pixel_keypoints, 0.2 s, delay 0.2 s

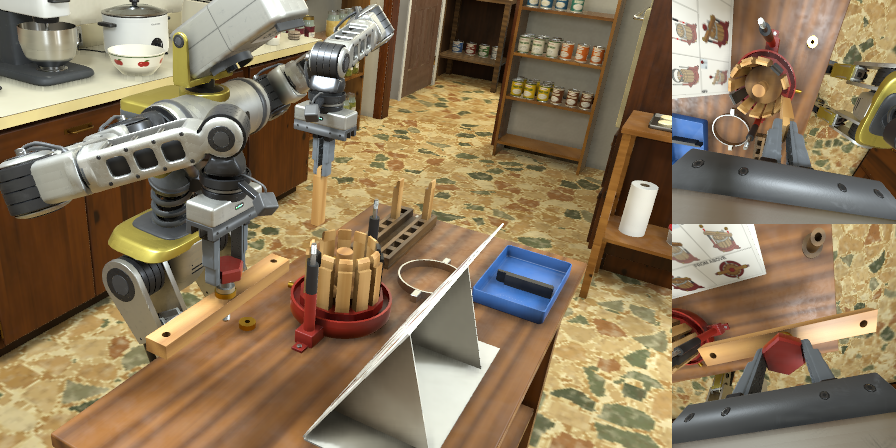R -161 64 956, -7 90 43, -50 35 -80, 48. L -26 -108 1273, -7 90 44, -86 -27 43, 8. Base. Camera 764, 7 -90 -44

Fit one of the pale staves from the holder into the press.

R389450500402551496376575504 L488337504480424502489427505 B500500500
